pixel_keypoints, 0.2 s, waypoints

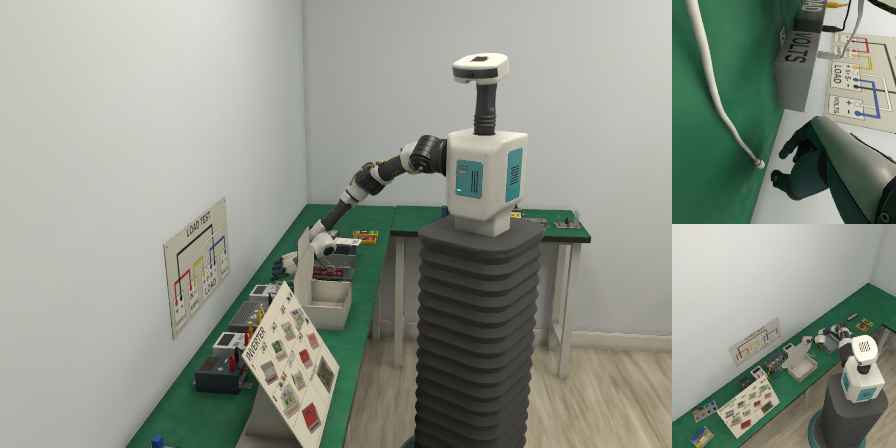R -228 200 2330, -76 43 48, -43 23 -88, 8, tips 15 30 124, 15 63 125, 6 44 74, -10 41 66, -21 39 60. Base. Camera 920, -1 -96 -30

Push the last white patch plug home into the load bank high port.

R461562505441579506435584502t500500500i500500500m500500500r500500500l500500500 B500500500
